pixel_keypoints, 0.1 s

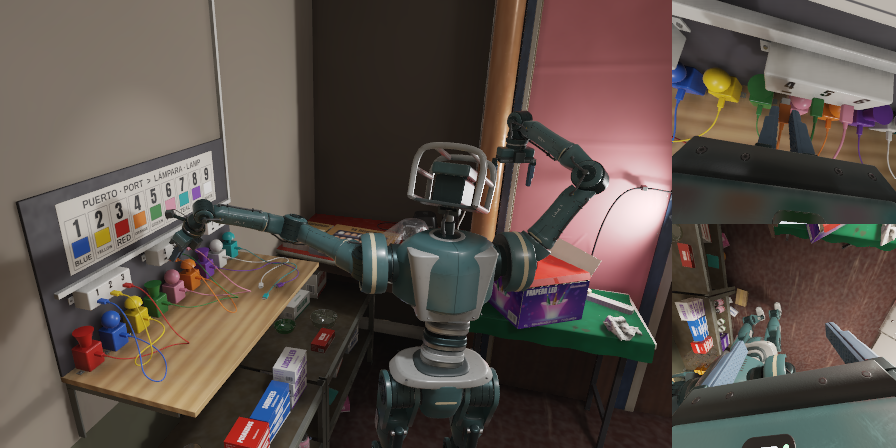R 596 -141 1554, 0 94 35, 100 -1 3, 110. L -527 106 1499, -56 69 45, 31 -33 89, 16. Base. Camera 827, 0 -94 -35

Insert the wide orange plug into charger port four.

R677385500 L353509500339544496336548505
